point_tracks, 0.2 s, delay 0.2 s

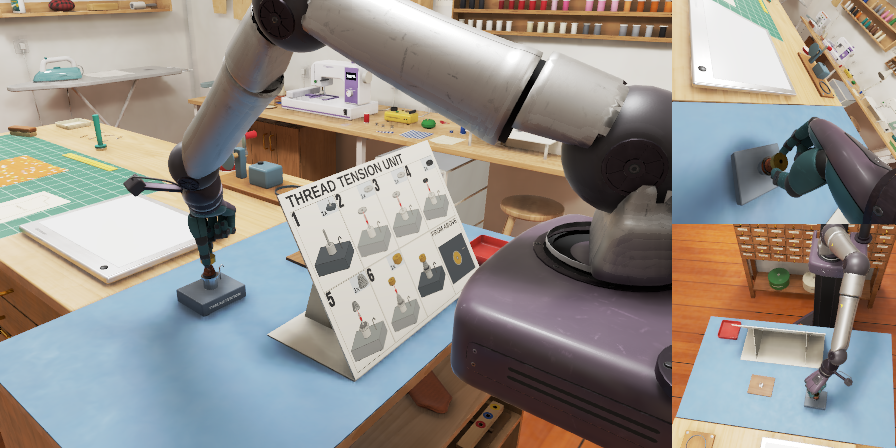R -236 58 1019, 1 92 39, -9 -38 92, 11, tips 16 27 124, 16 63 125, 6 44 67, -9 40 59, -21 40 54. Base. Camera 546, -1 -92 -39
0: (199.9, 192.9, 0.972)
1: (205.9, 258.0, 1.004)
2: (208.1, 250.6, 1.033)
3: (0.016, 0.027, 0.124)
4: (0.016, 0.063, 0.125)
5: (0.006, 0.044, 0.067)
6: (-0.009, 0.040, 0.059)
7: (-0.021, 0.040, 0.054)
base: (0.000, 0.000, 0.000)

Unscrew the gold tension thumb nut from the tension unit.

0: (199.3, 194.7, 0.969)
1: (210.0, 257.4, 1.011)
2: (202.7, 254.6, 1.022)
3: (0.016, 0.042, 0.120)
4: (0.018, 0.047, 0.120)
5: (0.006, 0.045, 0.063)
6: (-0.010, 0.042, 0.057)
7: (-0.021, 0.041, 0.052)
